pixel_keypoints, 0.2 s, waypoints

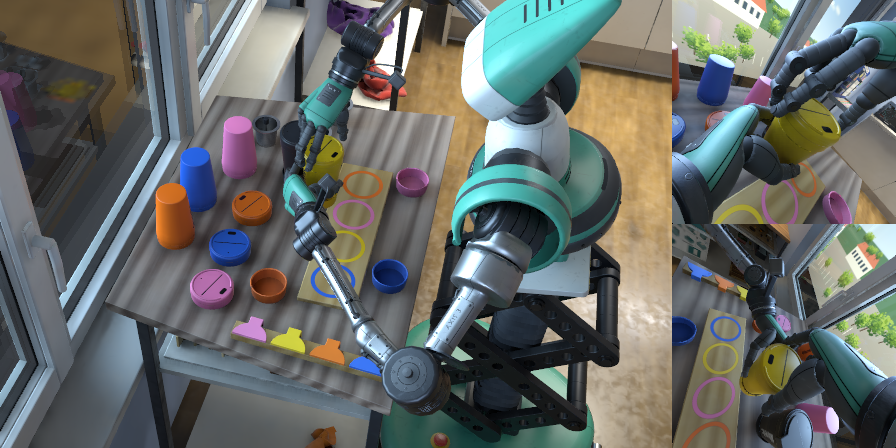R -22 -145 1695, -8 68 73, -64 53 -56, 96, tips 15 -10 124, 24 104 125, 6 103 125, -10 40 66, -22 39 60. L -27 -96 1750, 49 -33 81, 84 45 -32, 58, tips 15 -11 124, 23 -84 125, 6 -85 125, -10 -43 56, -22 -41 51. Base. Camera 1333, 5 -69 -72

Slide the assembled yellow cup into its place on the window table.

R491315500498360504477415497t500500500i500500500m500500500r500500500l500500500 L454454500499438501473418499t505450483i498527495m500526493r500501500l500500500
